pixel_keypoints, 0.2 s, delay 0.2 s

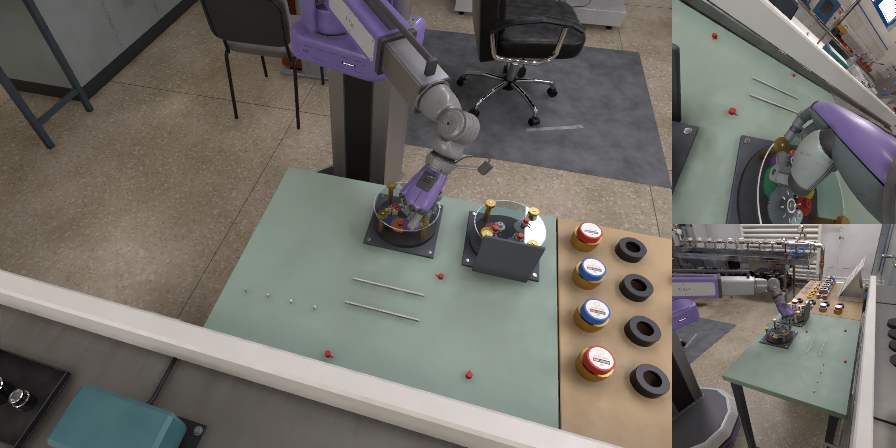R 196 -1 999, 4 63 78, -68 58 -44, 0, tips 17 32 105, 19 62 105, 7 32 70, -8 29 64, -17 31 57. Base. Camera 852, -4 -63 -77

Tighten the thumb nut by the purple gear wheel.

R591444500588494501581504498t500499500i501502500m500500500r499500500l500500500 B500500500
